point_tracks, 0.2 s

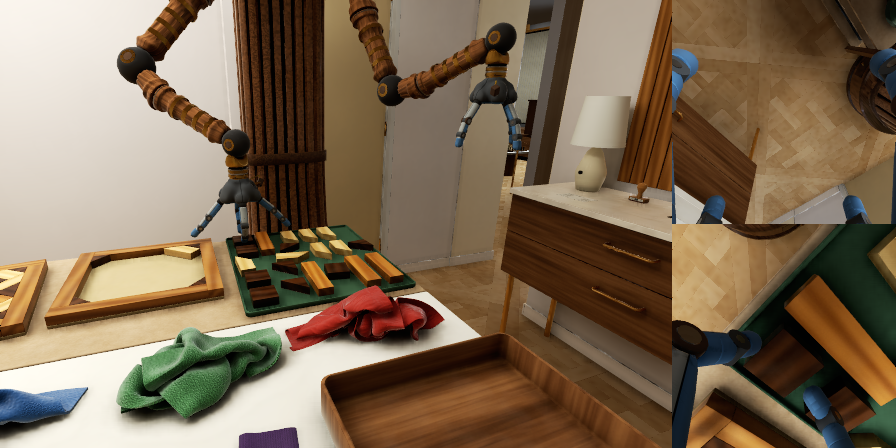R -298 29 1221, -1 95 32, 35 31 -89, 64, tips 0 -42 178, 145 0 158, 0 42 179, -143 0 160. L 463 -257 1172, -1 95 32, -90 13 -41, 195, tips 0 110 179, 110 0 179, 0 -110 179, -110 0 179. Base. Camera 466, 1 -95 -32
0: (238.9, 195.6, 1.182)
1: (239.9, 227.8, 1.258)
2: (243.3, 236.4, 1.184)
3: (0.000, -0.042, 0.178)
4: (0.145, 0.000, 0.158)
5: (0.000, 0.042, 0.179)
6: (-0.143, 0.000, 0.160)
10: (491.6, 98.1, 1.133)
11: (459.0, 140.8, 1.128)
12: (511.2, 137.9, 1.216)
13: (0.000, 0.110, 0.179)
14: (0.110, 0.000, 0.179)
15: (0.000, -0.110, 0.179)
16: (-0.110, 0.000, 0.179)
base: (0.000, 0.000, 0.000)

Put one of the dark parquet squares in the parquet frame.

0: (239.3, 198.6, 1.185)
1: (240.3, 230.6, 1.261)
2: (243.7, 239.4, 1.187)
3: (0.000, -0.041, 0.178)
5: (0.000, 0.041, 0.179)
6: (-0.147, 0.000, 0.157)
10: (491.6, 98.1, 1.133)
11: (459.0, 140.7, 1.128)
12: (511.2, 137.9, 1.216)
